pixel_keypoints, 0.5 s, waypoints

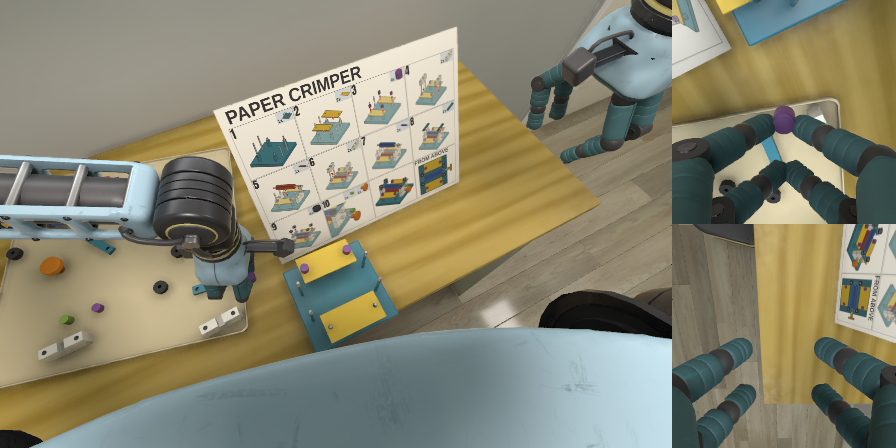R 274 -112 389, 1 45 89, -45 -80 41, 40, tips 19 -28 131, 19 28 131, -19 28 131, -19 -28 132. L -155 81 507, -10 46 89, 3 89 -45, 8, tips 18 12 130, 19 -13 130, -19 -4 131, -19 7 131. Base. Head -13 63. Camera 602, 0 -45 -89

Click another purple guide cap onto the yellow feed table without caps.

R814213500745383503711336498i500500500m500500500r500500500 L530550447515596468520579459t500488495i500517491m500517490r500482490 B500500500
